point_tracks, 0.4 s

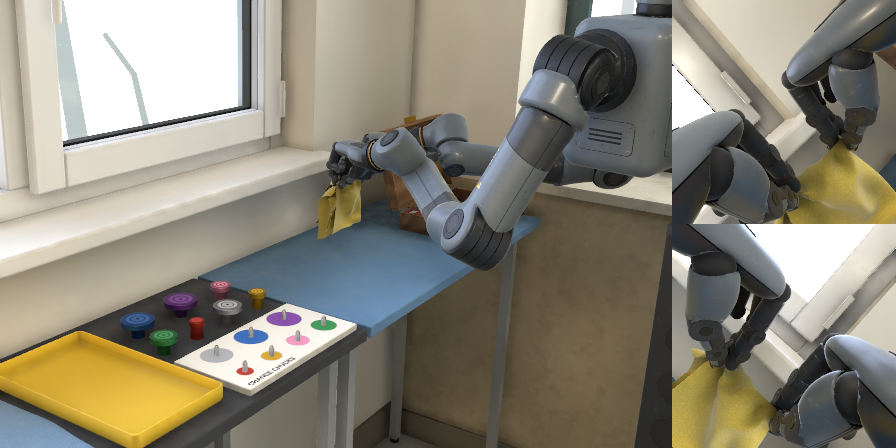R 51 -109 1908, -55 73 40, -79 -61 1, 0, tips 16 39 124, 24 52 125, 6 45 121, -14 43 56. L 12 -95 1841, -39 65 65, 47 75 -47, 0, tips 15 -39 123, 24 -49 125, 6 -51 123, -14 -43 57. Base. Camera 618, 3 -95 -30
0: (389.4, 131.4, 1.859)
1: (361.6, 176.2, 1.908)
2: (354.4, 170.7, 1.908)
3: (0.016, 0.039, 0.124)
4: (0.024, 0.052, 0.125)
5: (0.006, 0.045, 0.121)
6: (-0.014, 0.043, 0.056)
10: (363.5, 138.2, 1.763)
11: (342.9, 182.0, 1.837)
12: (338.4, 175.3, 1.846)
13: (0.015, -0.039, 0.123)
14: (0.024, -0.049, 0.125)
15: (0.006, -0.051, 0.123)
16: (-0.014, -0.043, 0.057)
base: (0.000, 0.000, 0.000)

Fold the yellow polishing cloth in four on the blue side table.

0: (401.7, 150.1, 1.853)
1: (372.7, 194.0, 1.902)
2: (365.6, 188.4, 1.902)
3: (0.019, 0.059, 0.116)
4: (0.023, 0.038, 0.120)
5: (0.006, 0.043, 0.120)
10: (376.5, 158.2, 1.757)
11: (354.5, 200.8, 1.831)
12: (350.1, 193.8, 1.840)
13: (0.023, -0.079, 0.101)
14: (0.022, -0.027, 0.113)
15: (0.006, -0.034, 0.113)
16: (-0.013, -0.043, 0.057)
